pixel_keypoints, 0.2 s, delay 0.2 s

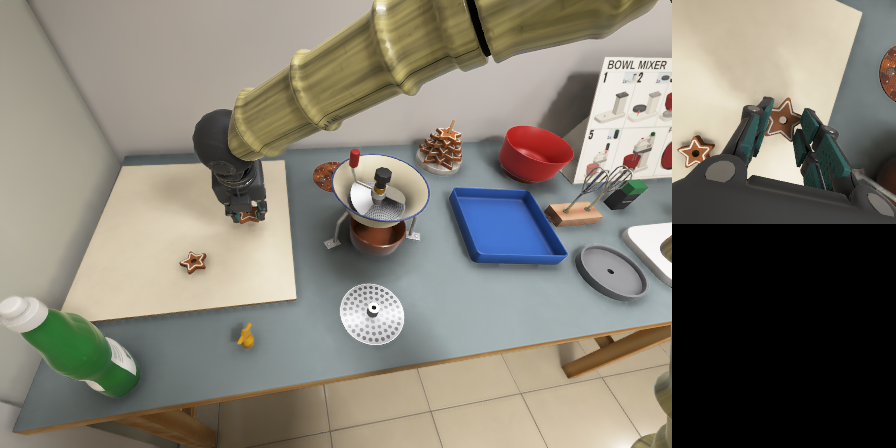R -182 -34 642, -14 34 93, 98 -10 18, 38. Base. Camera 555, 8 -65 -76

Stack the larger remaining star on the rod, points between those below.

R414357384407418404435414405 B500500500
